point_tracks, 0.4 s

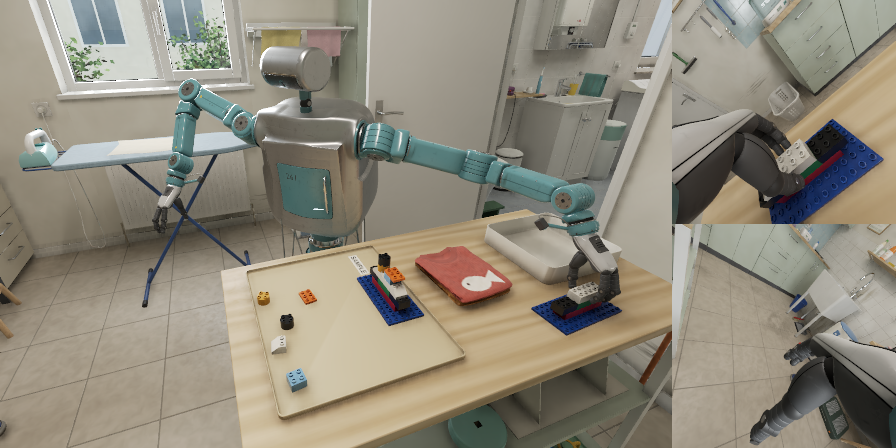R -601 -4 1308, 1 88 47, -40 44 -81, 96, tips 15 -12 123, 21 106 124, 4 106 125. L 590 159 835, 1 89 46, -38 -42 82, 41, tips 14 -17 125, 21 -73 125, 5 -73 125. Base. Camera 604, -1 -88 -47
0: (165.5, 192.2, 1.251)
1: (184.8, 215.5, 1.354)
2: (160.6, 229.0, 1.261)
3: (0.015, -0.012, 0.123)
4: (0.021, 0.106, 0.124)
5: (0.004, 0.106, 0.125)
10: (601.1, 246.8, 0.780)
11: (572.1, 283.2, 0.860)
12: (596.9, 297.9, 0.810)
13: (0.014, -0.017, 0.125)
14: (0.021, -0.073, 0.125)
15: (0.005, -0.073, 0.125)
base: (0.000, 0.000, 0.000)

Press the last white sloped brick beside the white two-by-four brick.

0: (165.5, 192.2, 1.251)
1: (184.8, 215.5, 1.354)
2: (160.6, 229.1, 1.261)
10: (602.0, 241.7, 0.773)
11: (570.6, 277.5, 0.858)
12: (600.2, 294.9, 0.799)
13: (0.015, -0.013, 0.124)
14: (0.021, -0.080, 0.125)
15: (0.005, -0.080, 0.126)
